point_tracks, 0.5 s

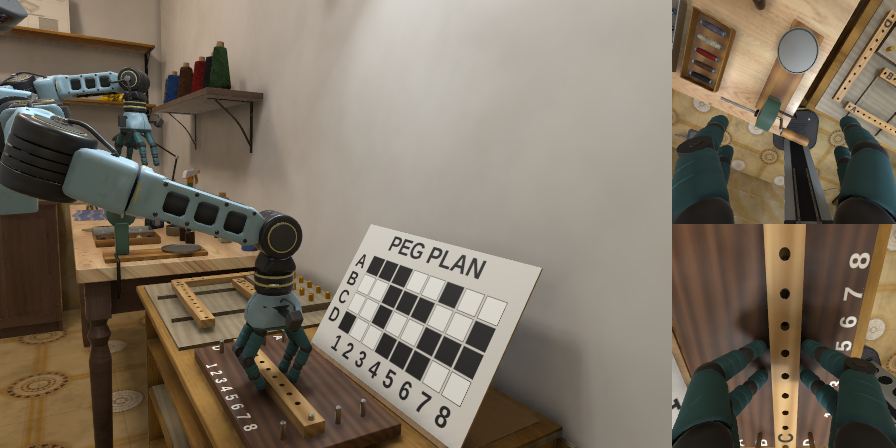R -100 233 723, -4 99 15, -87 4 -49, 36, tips 19 -26 131, 19 26 131, -19 26 131, -19 -26 131. L -573 -182 1326, -4 99 15, 84 12 -54, 112, tips 19 66 131, 19 -66 131, -19 -66 131, -19 66 131. Base. Camera 383, 4 -99 -15
0: (272.7, 297.7, 0.705)
1: (287.8, 368.1, 0.737)
2: (254.3, 375.2, 0.709)
3: (0.019, -0.026, 0.131)
4: (0.019, 0.026, 0.131)
5: (-0.019, 0.026, 0.131)
6: (-0.019, -0.026, 0.131)
10: (134.2, 116.7, 1.308)
11: (149.5, 160.4, 1.291)
12: (121.8, 158.5, 1.361)
13: (0.019, 0.066, 0.131)
14: (0.019, -0.066, 0.131)
15: (-0.019, -0.066, 0.131)
16: (-0.019, 0.066, 0.131)
base: (0.000, 0.000, 0.000)

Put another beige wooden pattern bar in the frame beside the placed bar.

0: (266.1, 269.0, 0.721)
1: (281.4, 339.2, 0.753)
2: (247.9, 345.1, 0.725)
10: (134.2, 116.6, 1.307)
11: (149.5, 160.4, 1.290)
12: (121.8, 158.5, 1.361)
